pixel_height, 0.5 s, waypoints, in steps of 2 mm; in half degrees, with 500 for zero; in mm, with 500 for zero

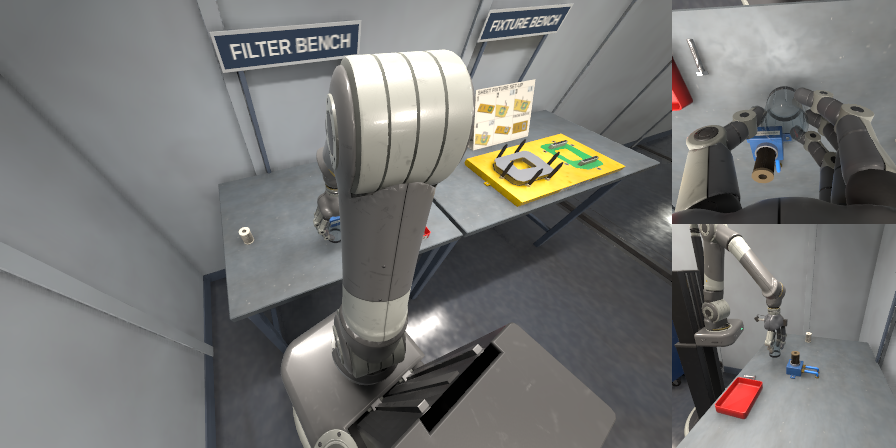R -1 619 489, 0 100 -1, -96 0 -27, 52, tips 0 -37 175, 30 22 178, 0 38 178, -30 21 178. Camera 1569, 0 77 63, 100 0 0

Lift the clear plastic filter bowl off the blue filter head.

R335235451500507500485t500529490i500485495m500482496r500485494
